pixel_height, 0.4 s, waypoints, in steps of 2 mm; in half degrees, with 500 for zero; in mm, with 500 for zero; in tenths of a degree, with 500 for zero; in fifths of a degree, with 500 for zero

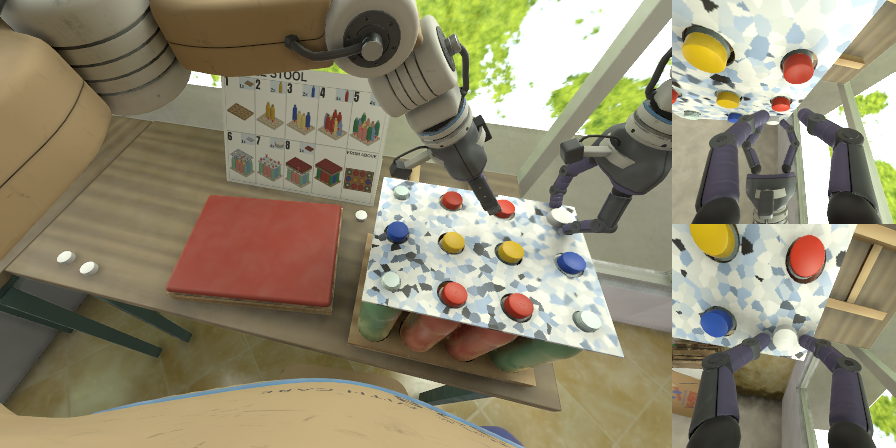R 352 345 260, 0 100 0, 4 0 100, 33, tips 0 -24 145, 0 25 146. L 223 315 283, 64 77 4, -6 0 100, 33, tips 0 25 147, 0 -25 148. Base. Head 7 55. Camera 1385, 0 82 57, 100 0 0

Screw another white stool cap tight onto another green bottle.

R583196540500500500511t500494501i500505500 L486186539500500501497t500499500i500501499 B500500501
